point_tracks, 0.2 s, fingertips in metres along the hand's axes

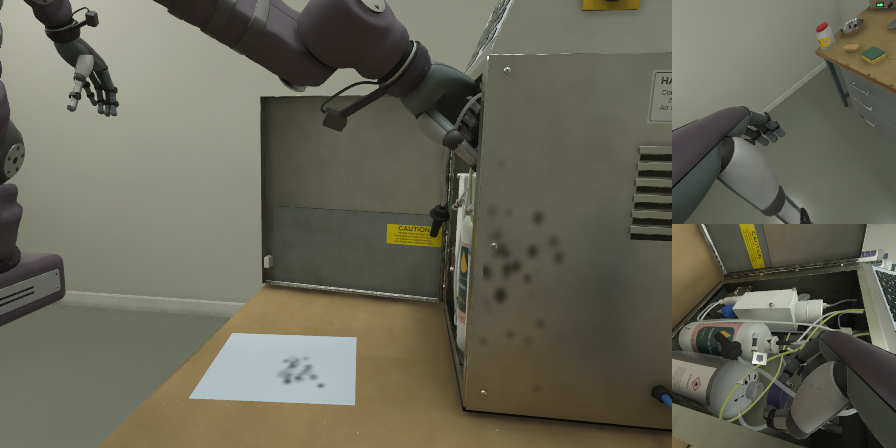R 189 -59 572, 65 74 -17, 41 -16 90, 16, tips 16 19 140, 15 61 141, 7 37 66, -9 37 58, -23 36 52. L -536 -255 1062, -2 98 17, -15 17 -97, 114, tips 15 24 137, 21 -109 141, 4 -109 141, -13 -110 136, -28 -111 118. Camera 309, 2 -99 -17
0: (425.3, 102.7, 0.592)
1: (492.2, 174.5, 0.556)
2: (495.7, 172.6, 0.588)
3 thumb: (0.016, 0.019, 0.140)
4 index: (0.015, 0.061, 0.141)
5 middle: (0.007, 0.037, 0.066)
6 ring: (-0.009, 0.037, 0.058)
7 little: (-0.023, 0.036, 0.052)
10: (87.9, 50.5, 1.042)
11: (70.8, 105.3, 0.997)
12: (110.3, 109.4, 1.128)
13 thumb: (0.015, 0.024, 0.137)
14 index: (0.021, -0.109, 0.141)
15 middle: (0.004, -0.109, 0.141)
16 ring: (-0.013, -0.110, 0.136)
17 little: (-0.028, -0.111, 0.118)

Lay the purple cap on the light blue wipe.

0: (423.9, 98.5, 0.594)
1: (490.9, 169.7, 0.564)
2: (493.0, 168.9, 0.582)
3 thumb: (0.016, 0.040, 0.135)
4 index: (0.018, 0.039, 0.132)
7 little: (-0.023, 0.035, 0.052)
10: (88.0, 50.6, 1.042)
11: (70.9, 105.4, 0.997)
12: (110.4, 109.5, 1.128)
